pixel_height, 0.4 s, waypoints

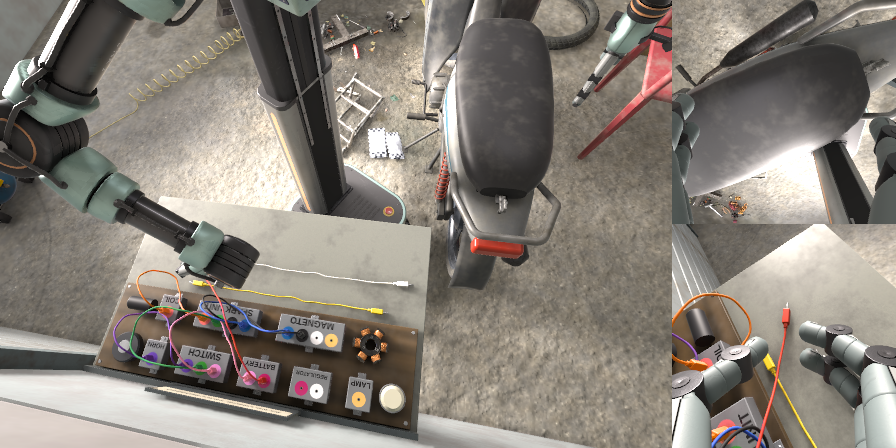R -376 703 247, -65 69 31, 59 20 78, 23, tips 0 -21 145, 12 19 146, -12 20 146. L 500 623 589, 0 100 0, -65 0 -76, 126, tips 0 75 145, 12 -74 147, -12 -74 147. Base. Camera 844, -9 91 40, 100 10 0

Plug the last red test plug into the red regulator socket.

R181249080549481480499t500500500i500500500m500500500 L595076221 B500500500
